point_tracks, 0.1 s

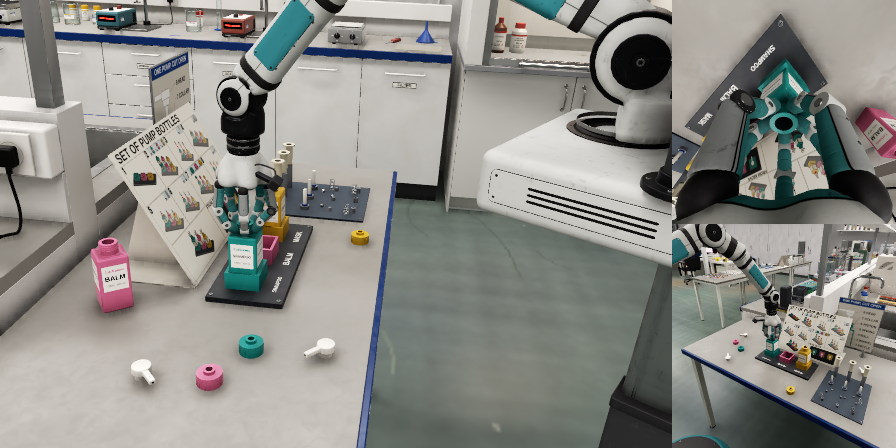R -174 3 1184, -4 91 42, -98 -13 18, 24, tips 0 -21 145, 18 -7 145, 11 16 145, -11 17 145, -19 -6 145. Base. Camera 633, 4 -91 -42
0: (242.8, 165.0, 1.134)
1: (255.2, 225.8, 1.181)
2: (233.1, 222.8, 1.188)
3: (0.000, -0.021, 0.145)
4: (0.018, -0.007, 0.145)
5: (0.011, 0.016, 0.145)
6: (-0.011, 0.017, 0.145)
7: (-0.019, -0.006, 0.145)
base: (0.000, 0.000, 0.000)

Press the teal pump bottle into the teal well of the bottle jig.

0: (243.3, 166.0, 1.135)
1: (251.7, 226.3, 1.183)
2: (236.9, 224.3, 1.188)
3: (-0.001, 0.010, 0.124)
4: (-0.020, 0.007, 0.110)
5: (-0.013, -0.019, 0.110)
6: (0.013, -0.017, 0.110)
7: (0.021, 0.007, 0.110)
